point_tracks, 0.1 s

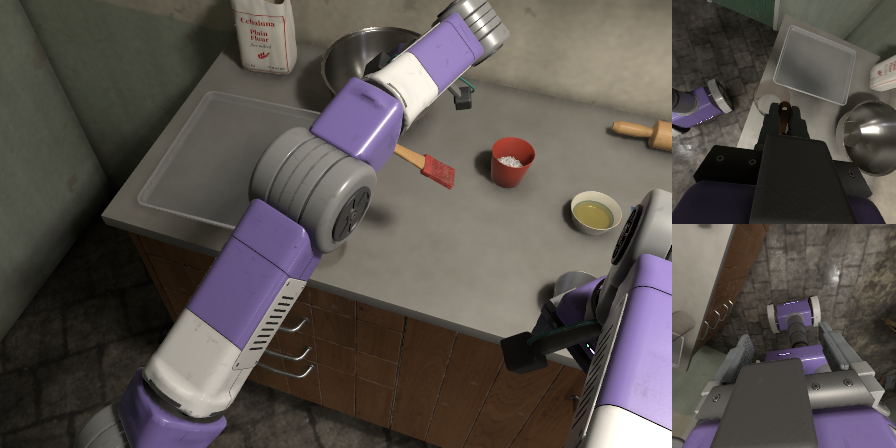R 223 153 561, 2 60 80, 42 72 -55, 94. L 25 -151 884, -60 34 73, 19 -82 54, 17. Camera 936, -2 -60 -80
0: (625.0, 331.0, 0.465)
1: (540.4, 339.2, 0.593)
2: (620.5, 448.1, 0.530)
10: (409.3, 74.8, 0.797)
11: (354.6, 108.9, 0.894)
12: (350.3, 127.4, 0.874)

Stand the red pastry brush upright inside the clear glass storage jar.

0: (625.0, 331.0, 0.465)
1: (540.4, 339.2, 0.593)
2: (620.4, 448.1, 0.530)
10: (406.7, 67.8, 0.783)
11: (338.6, 94.6, 0.865)
12: (335.3, 104.7, 0.854)
